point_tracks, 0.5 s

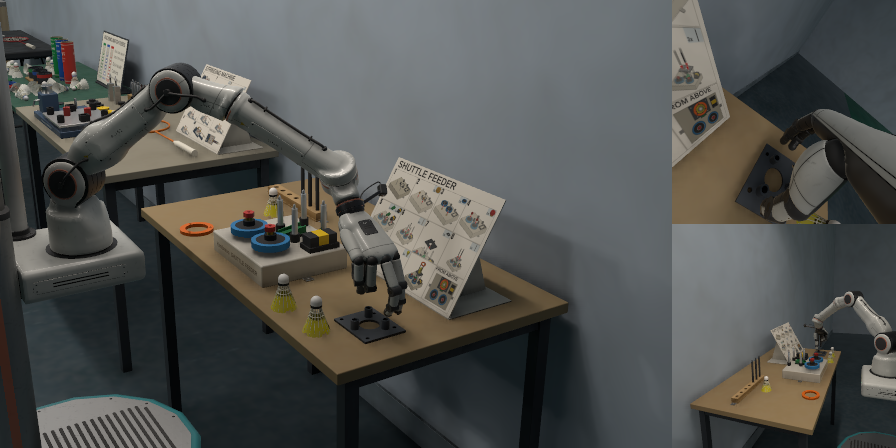R 92 163 1891, -1 94 35, 53 30 -80, 102, tips 21 5 177, 34 128 178, 9 128 178, -14 57 94, -30 55 84. Base. Camera 875, 0 -94 -35
0: (377.2, 245.9, 1.849)
1: (361.0, 285.9, 1.939)
2: (391.8, 306.0, 1.842)
3: (0.021, 0.005, 0.177)
4: (0.034, 0.128, 0.178)
5: (0.009, 0.128, 0.178)
6: (-0.014, 0.057, 0.094)
7: (-0.030, 0.055, 0.084)
base: (0.000, 0.000, 0.000)

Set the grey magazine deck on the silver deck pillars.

0: (377.1, 250.5, 1.855)
1: (360.9, 290.2, 1.946)
2: (391.6, 310.4, 1.848)
6: (-0.014, 0.058, 0.093)
